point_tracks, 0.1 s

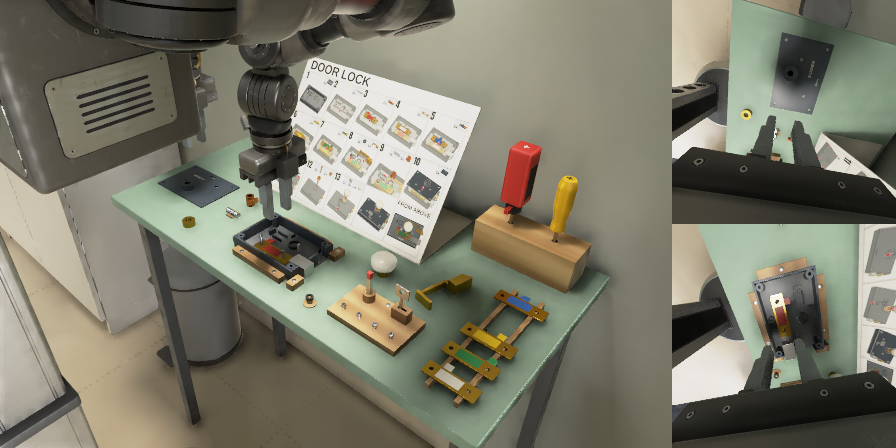R -104 -30 987, 1 82 58, 68 -43 60, 30. L -292 -177 1152, 0 82 58, 67 -43 60, 24. Base. Camera 659, 0 -82 -57
0: (271.4, 145.1, 0.918)
1: (265.5, 212.0, 0.972)
2: (286.6, 200.3, 1.002)
10: (183.8, 81.2, 1.083)
11: (201.8, 133.8, 1.165)
12: (184.3, 140.8, 1.139)
base: (0.000, 0.000, 0.000)

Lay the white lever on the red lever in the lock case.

0: (274.4, 147.0, 0.913)
1: (268.3, 214.2, 0.967)
2: (289.4, 202.4, 0.997)
10: (184.5, 86.4, 1.088)
11: (202.4, 138.3, 1.170)
12: (185.0, 145.5, 1.144)
